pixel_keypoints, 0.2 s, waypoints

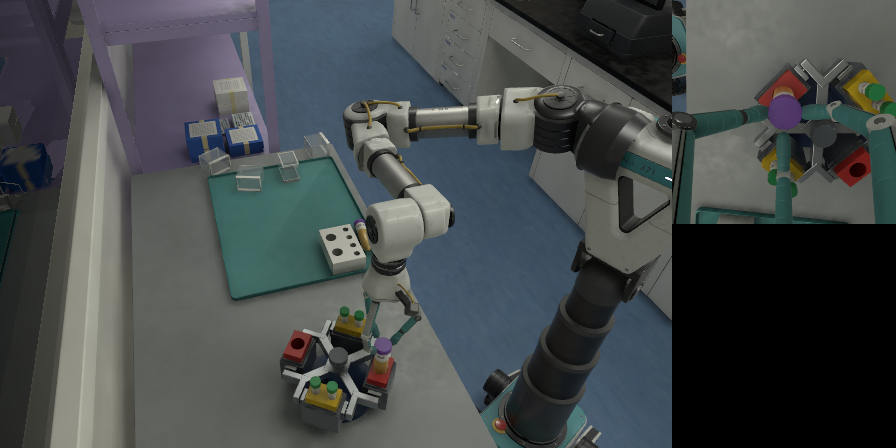R 88 228 1017, -1 78 63, -100 -4 4, 30, tips 0 -23 199, 21 13 200, -14 8 198. Base. Camera 1054, 1 -75 -66

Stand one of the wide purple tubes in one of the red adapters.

R545628529551689526534688526t500506498i495492498m500501500 B500500500
